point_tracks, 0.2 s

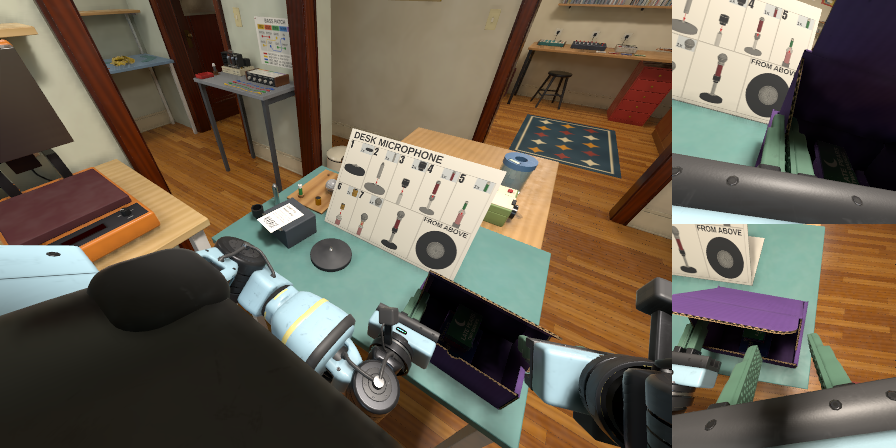R 274 160 330, 30 16 94, 95 9 -31, 51. L 171 147 526, 57 -48 66, 82 34 -46, 2. Base. Head 37 42. Camera 1379, 0 -74 -67
0: (623.6, 393.3, 0.218)
1: (520.7, 343.8, 0.342)
2: (588.6, 357.2, 0.319)
10: (395.1, 343.8, 0.447)
11: (425.7, 299.0, 0.521)
12: (415.0, 293.9, 0.531)
base: (0.000, 0.000, 0.000)
head: (0.651, 0.736)

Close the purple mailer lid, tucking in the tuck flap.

0: (651.1, 383.1, 0.199)
1: (525.9, 345.3, 0.321)
2: (597.8, 349.4, 0.304)
10: (395.2, 343.8, 0.447)
11: (424.7, 299.1, 0.524)
12: (415.0, 294.4, 0.533)
